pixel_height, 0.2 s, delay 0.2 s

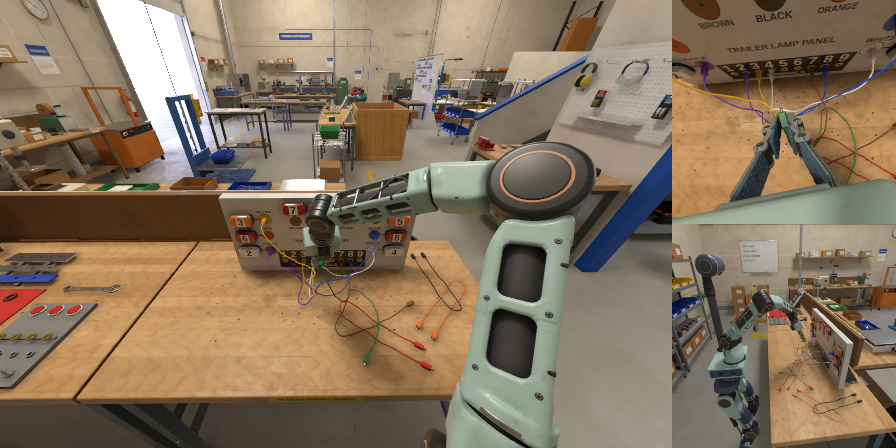R -50 513 542, -8 91 42, 98 -1 21, 13. Base. Head 0 34. Camera 728, 0 56 83, 100 0 0

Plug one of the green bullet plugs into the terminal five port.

R320248188508522501487 B500500500
